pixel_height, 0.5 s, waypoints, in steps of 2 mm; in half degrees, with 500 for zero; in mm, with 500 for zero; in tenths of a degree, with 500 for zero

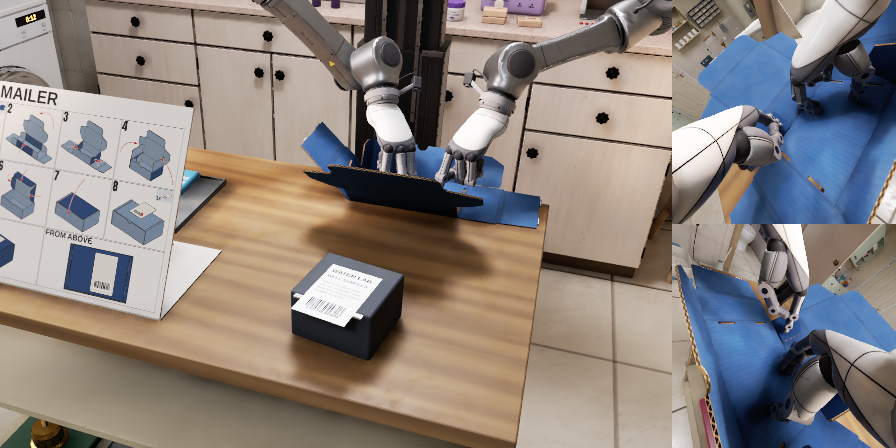R 117 591 1151, -7 100 -3, 30 -1 -95, 49, tips 13 18 134, 26 84 135, 7 83 135, -10 43 72. L 239 576 1107, 3 100 4, 68 -5 73, 0, tips 28 -90 96, 26 -122 131, 6 -44 69, -11 -43 71. Base. Camera 1410, 1 51 86, 100 -1 0

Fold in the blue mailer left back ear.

R393186404502500500511t499495500i501511500m500500500r500499501 L466157433499500501500t500499499i499509504m501501500r500500500 B500500500
